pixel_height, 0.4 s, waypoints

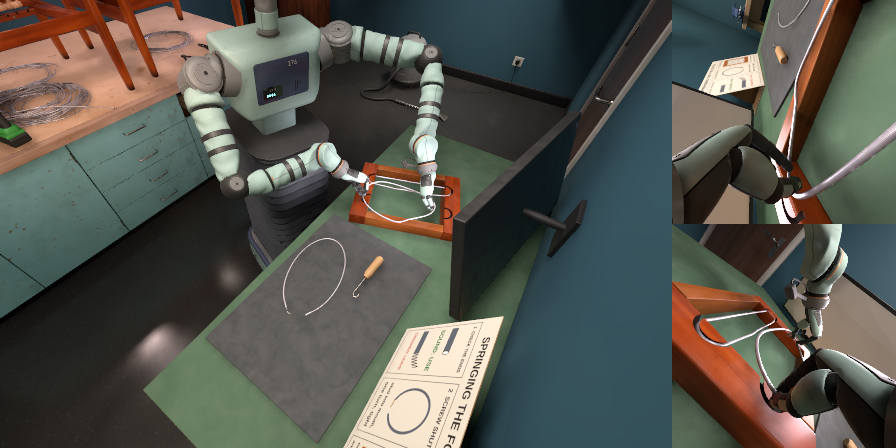R 102 775 815, 24 97 -6, 94 -24 -24, 0, tips 13 35 105, 14 45 106, 6 38 52. L 333 773 757, 44 89 -11, 24 0 97, 3, tips 13 -28 104, 13 -50 105, 5 -37 63. Base. Camera 834, 1 76 66, 100 -1 0

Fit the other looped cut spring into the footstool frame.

R358191058500500500500t507539472i510458468m500500500 L427203060500500500501t498501501i500500500m500500500 B511504500
